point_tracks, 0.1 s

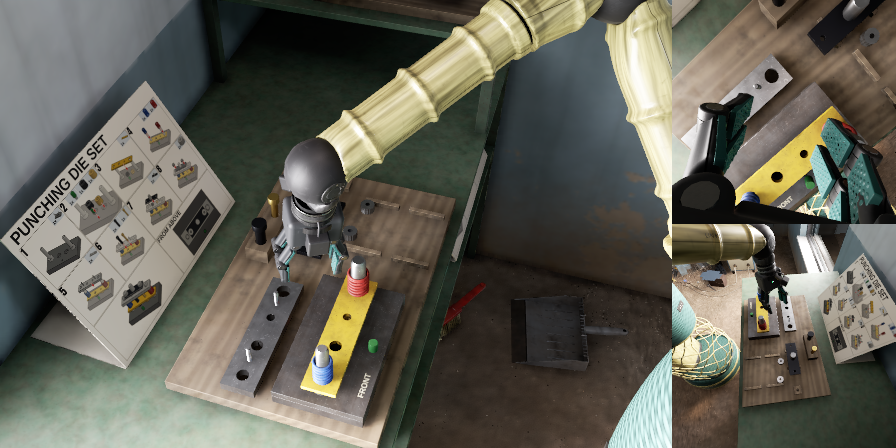R -42 57 1193, -7 55 83, 97 -14 18, 70. Camera 1080, -1 -69 -72
0: (311.7, 216.9, 1.094)
1: (279.8, 263.5, 1.185)
2: (335.9, 254.9, 1.202)

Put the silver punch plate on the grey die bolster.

0: (294.2, 225.2, 1.101)
1: (265.6, 270.4, 1.195)
2: (322.8, 268.2, 1.201)
